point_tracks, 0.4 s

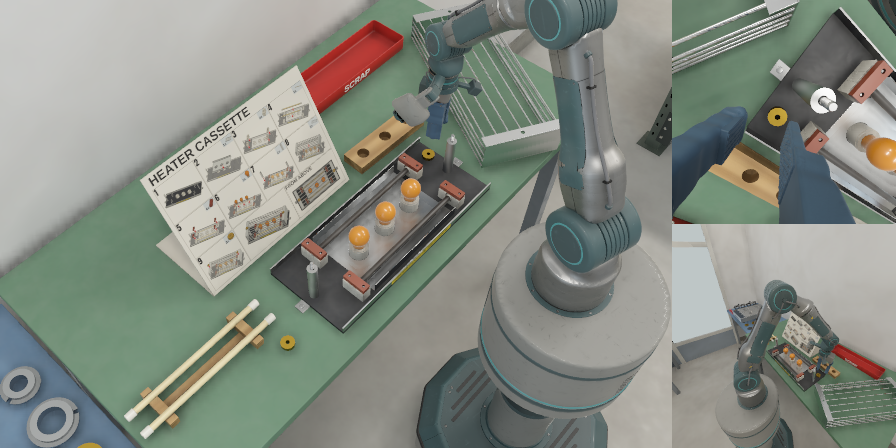R 222 -209 1672, -2 66 75, -36 70 -62, 38. Base. Camera 1347, -2 -58 -82
0: (439.9, 88.6, 1.581)
1: (436.8, 122.7, 1.690)
2: (429.6, 138.8, 1.654)
base: (0.000, 0.000, 0.000)

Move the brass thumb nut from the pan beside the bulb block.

0: (436.0, 105.4, 1.614)
1: (432.5, 138.6, 1.722)
2: (426.4, 154.5, 1.685)
